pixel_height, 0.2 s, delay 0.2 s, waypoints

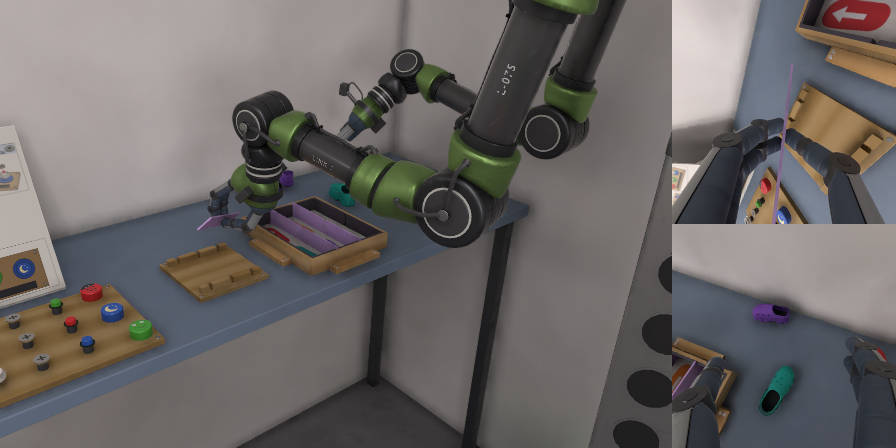R 15 462 1415, -56 74 36, 42 -11 90, 126, tips 0 -75 146, 12 74 147, -12 74 147. L -184 489 1053, -56 71 43, 64 70 -31, 0, tips 0 8 145, 12 -7 147, -12 -7 146. Base. Camera 594, 2 42 91, 100 -4 0

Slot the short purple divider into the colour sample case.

R334143131499500499500i500500500m500500500 L242195135440556529500t500486493i500512495m500512495 B500500500
